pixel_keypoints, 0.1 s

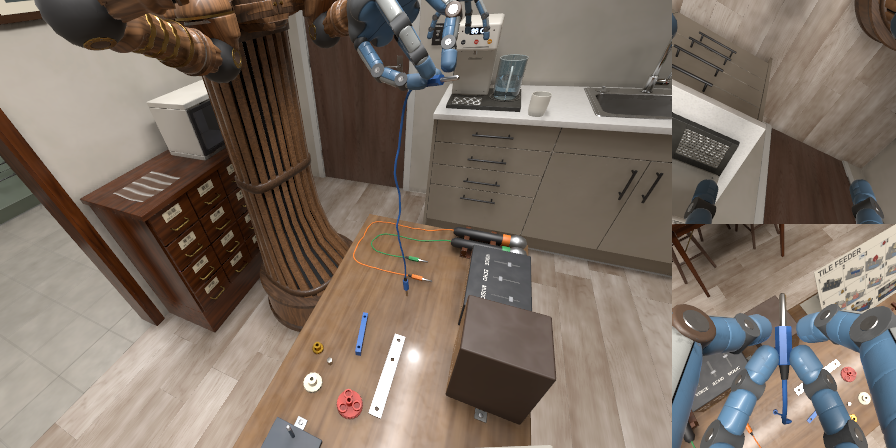R 134 -219 445, 46 88 -16, -78 48 41, 21, tips 0 -27 179, 27 0 179, 7 13 176, -13 -6 176. L 469 -733 1180, 10 77 63, -62 54 -56, 195, tips 0 110 179, 110 0 179, 0 -110 179, -110 0 179. Base. Camera 754, -10 -77 -63

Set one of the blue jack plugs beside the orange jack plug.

R574181471626267476609285461t500500500i500500500m492488493r511508493 L624160500607225500630209500 B500500500
